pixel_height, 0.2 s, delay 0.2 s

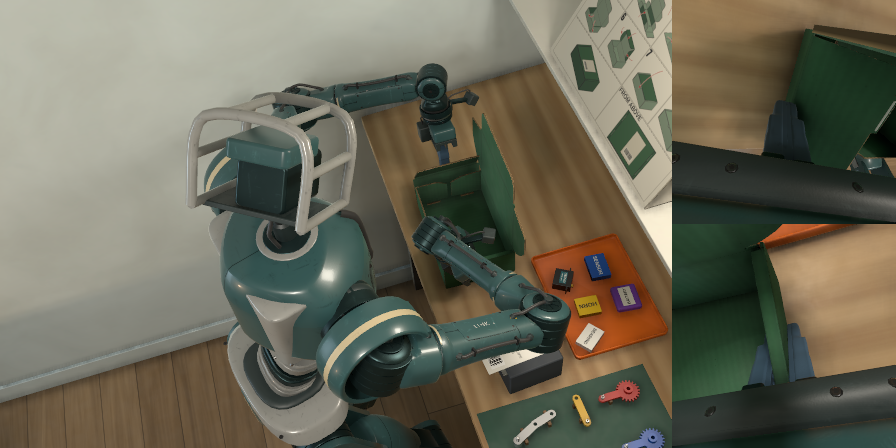R 73 1570 981, 51 86 9, 21 -2 -98, 9. L 6 1504 1233, 5 97 -24, 21 -25 -95, 0. Base. Camera 1591, -13 80 58, 99 16 0

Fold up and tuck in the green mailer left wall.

R486272015499499493491 L446167084502500501501 B500500500
